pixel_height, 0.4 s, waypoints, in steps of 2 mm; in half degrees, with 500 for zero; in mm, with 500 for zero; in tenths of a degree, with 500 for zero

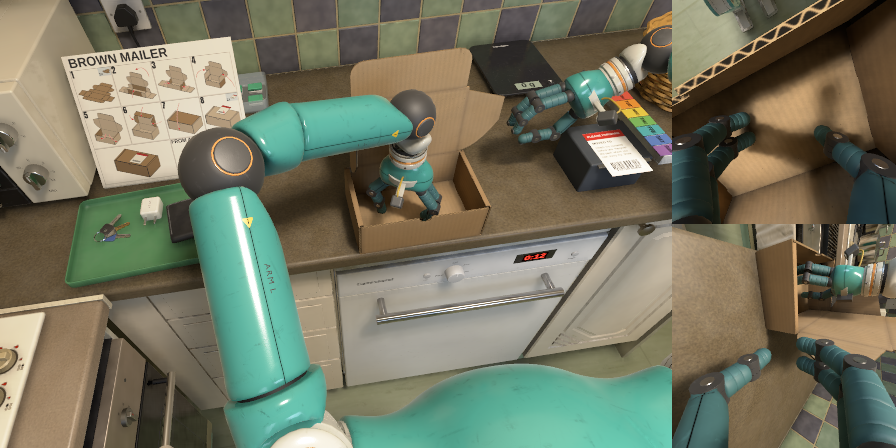R 311 547 632, -81 58 -9, -58 -81 -7, 26, tips 0 -22 145, 12 21 146, -12 21 146. L 94 653 535, 2 100 3, -94 1 35, 64, tips 0 41 145, 12 -43 145, -12 -38 146. Base. Camera 1617, -4 79 62, 100 5 0

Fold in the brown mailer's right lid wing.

R494112534500500500501t500500500i500500500m500500500 L400215476499500500507t500504501i500499501m500494501 B500500500
